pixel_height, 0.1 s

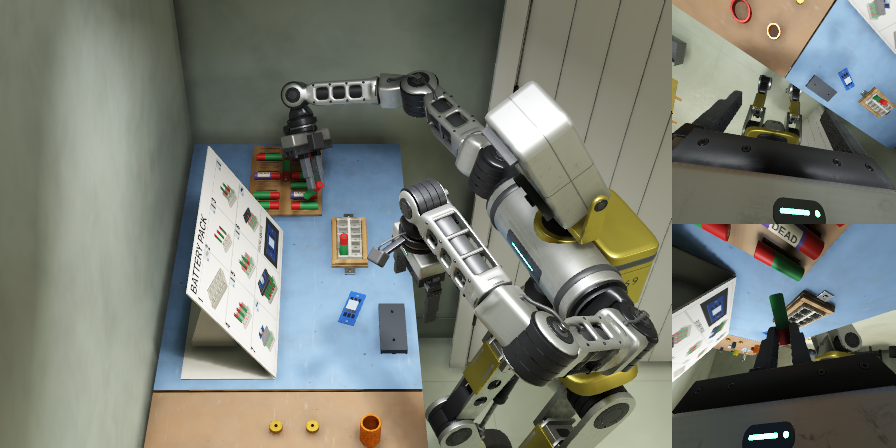R -41 1379 1542, 22 76 -61, 75 27 60, 17. L 140 1149 1011, 0 100 0, -36 0 93, 110. Base. Camera 1484, 0 70 71, 100 0 0

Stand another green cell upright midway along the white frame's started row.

R323191103489511487496 L413289335
